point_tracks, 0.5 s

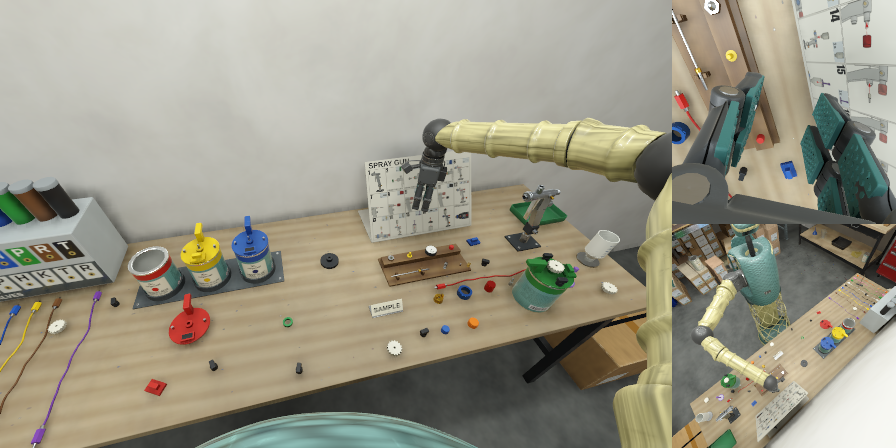R 284 -78 970, 0 73 68, 31 -65 70, 44. Base. Camera 817, 0 -73 -68
0: (428.8, 168.4, 0.888)
1: (419.7, 205.4, 0.947)
2: (421.7, 193.9, 0.992)
base: (0.000, 0.000, 0.000)

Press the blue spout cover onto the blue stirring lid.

0: (469.0, 163.3, 0.909)
1: (461.3, 200.1, 0.967)
2: (454.4, 188.5, 1.014)
